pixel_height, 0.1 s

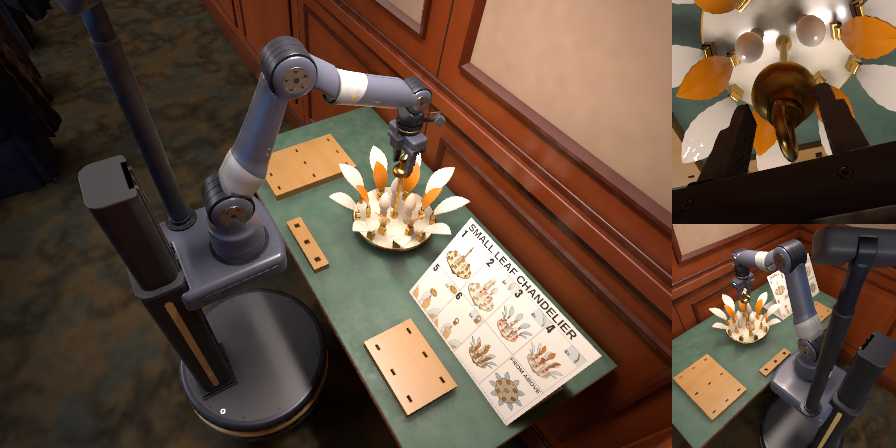R 197 836 898, 1 100 -1, 51 -1 -86, 48. Base. Camera 1096, 1 78 63, 100 -1 0

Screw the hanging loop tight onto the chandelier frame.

R402163260500455500500
